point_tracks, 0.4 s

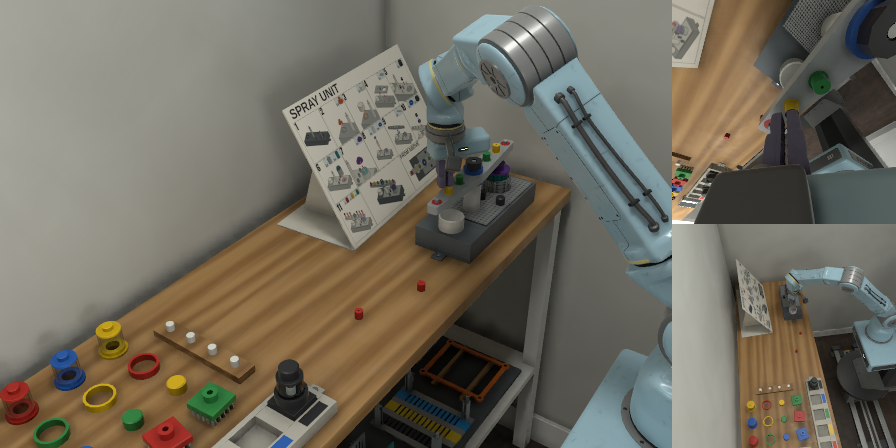R 196 -80 1337, 6 83 56, 97 -19 17, 4. Base. Camera 807, -4 -85 -53
0: (444.6, 119.0, 1.270)
1: (437.2, 180.1, 1.335)
2: (449.5, 177.7, 1.339)
base: (0.000, 0.000, 0.000)

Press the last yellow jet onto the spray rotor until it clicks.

0: (441.4, 132.5, 1.275)
1: (435.2, 191.3, 1.344)
2: (449.1, 188.1, 1.348)
